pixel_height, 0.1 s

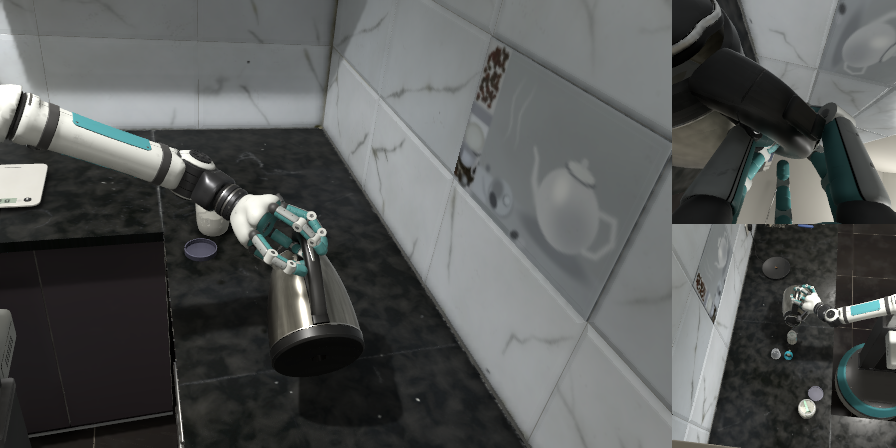R 29 565 755, 87 28 -41, -10 -70 -70, 38, tips 0 -7 141, 26 -14 145, 15 20 152, -30 39 148, -10 -3 146. Camera 854, 7 55 83, 99 -12 0

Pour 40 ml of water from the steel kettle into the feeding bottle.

R309251291493500498497t500513490i500500500m497497499r500500500l512503493
